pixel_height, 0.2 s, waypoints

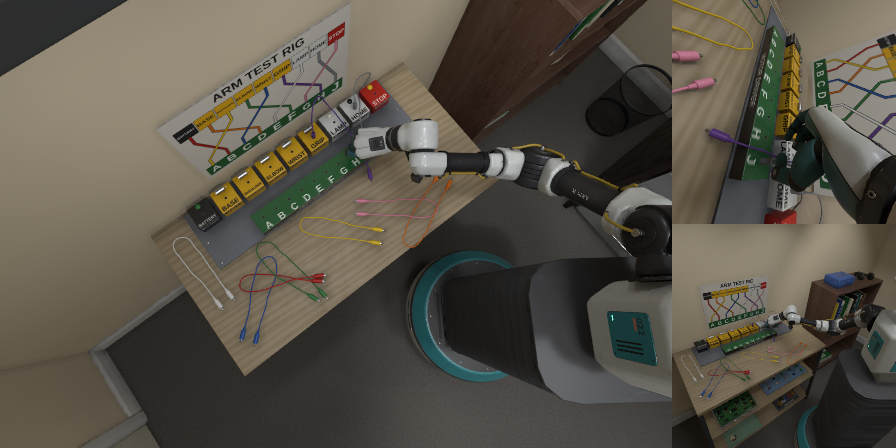R 81 1005 421, -18 88 44, -96 -5 -28, 11, tips 17 29 106, 17 66 108, 6 43 74, -10 41 65, -21 40 59. Base. Camera 1096, 1 98 19, 100 -1 0

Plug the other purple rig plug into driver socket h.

R367154061489509491499t500500500i500501500m500500500r500499500l500500500 B500500500
